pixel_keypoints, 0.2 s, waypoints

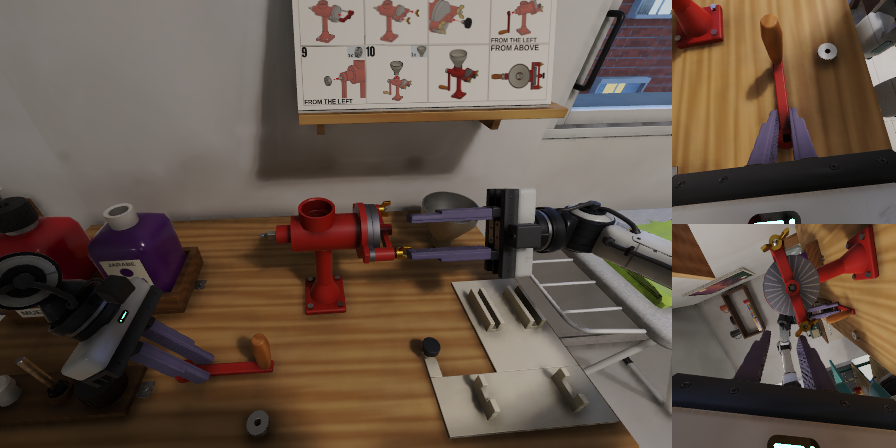R 119 18 431, -100 5 -6, 4 99 14, 42. L -217 230 471, 53 65 54, 7 61 -79, 17. Base. Head -6 38. Camera 479, 0 -79 -61

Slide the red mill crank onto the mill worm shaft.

R655503508 L294655482361715499365697470 E500500
